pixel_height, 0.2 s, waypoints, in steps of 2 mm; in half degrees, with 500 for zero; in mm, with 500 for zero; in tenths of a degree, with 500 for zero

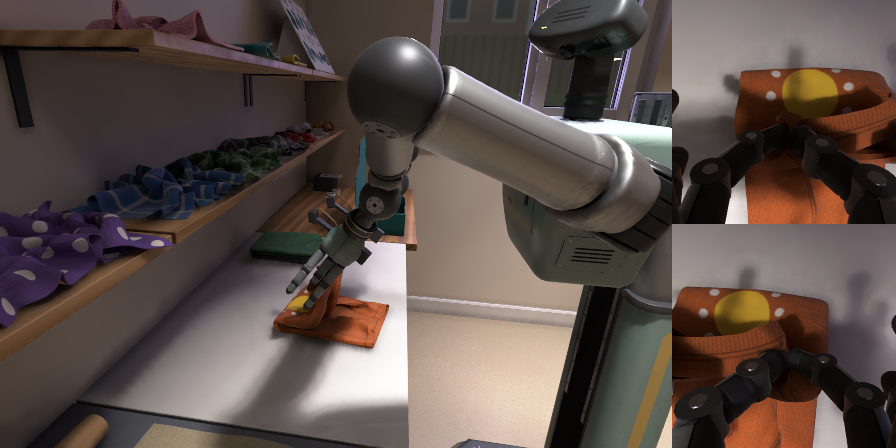R -1 387 867, -55 84 4, 13 4 99, 0, tips 0 -8 145, 23 78 145, 0 9 147, -23 78 145. L -30 382 763, -49 83 26, 40 -4 91, 0, tips 0 12 145, 23 -77 146, 0 -4 147, -23 -77 145. Base. Camera 1268, 1 32 95, 100 -2 0

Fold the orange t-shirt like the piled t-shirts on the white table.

R336265435501500503500t500534477i500500500m500454463r500500500 L323283438501500502500t500483492i500500500m500526485r500500500 B500500500
